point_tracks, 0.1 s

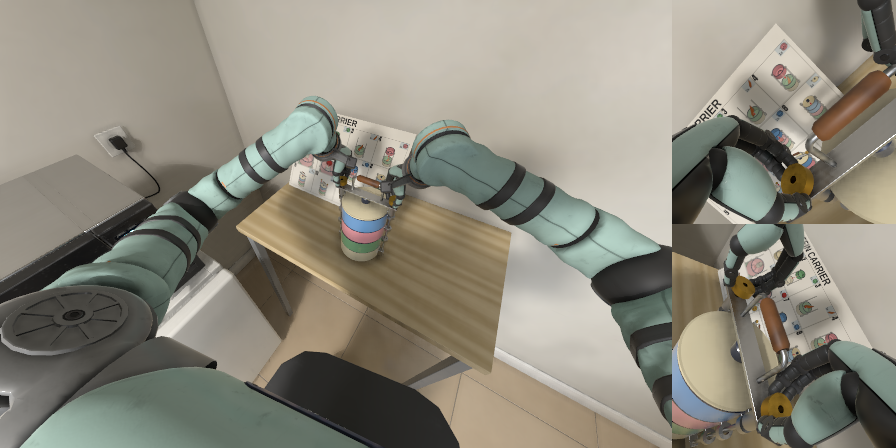R 133 -57 519, 1 65 76, -12 -75 65, 20, tips 12 23 104, 20 53 105, 5 58 105. L 13 -115 571, 0 65 76, -43 68 -59, 21, tips 12 -22 104, 19 -57 105, 5 -54 104. Base. Head 20 47. Camera 593, -1 -66 -75
0: (403.7, 152.3, 0.428)
1: (394.9, 204.6, 0.506)
2: (390.0, 192.8, 0.532)
3: (0.012, 0.023, 0.104)
4: (0.020, 0.053, 0.105)
5: (0.005, 0.058, 0.105)
10: (341.1, 132.7, 0.480)
11: (336.7, 182.5, 0.559)
12: (343.5, 173.4, 0.583)
13: (0.012, -0.022, 0.104)
14: (0.019, -0.057, 0.105)
15: (0.005, -0.054, 0.104)
base: (0.000, 0.000, 0.000)
head: (0.349, 0.824)

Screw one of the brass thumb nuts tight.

0: (402.7, 151.8, 0.429)
1: (391.4, 201.8, 0.511)
2: (391.8, 194.5, 0.527)
3: (0.013, 0.032, 0.102)
4: (0.019, 0.052, 0.104)
5: (0.005, 0.052, 0.103)
10: (340.6, 132.8, 0.482)
11: (336.4, 180.3, 0.566)
12: (343.5, 175.6, 0.578)
13: (0.013, -0.031, 0.102)
14: (0.020, -0.051, 0.104)
15: (0.005, -0.051, 0.103)
head: (0.347, 0.823)
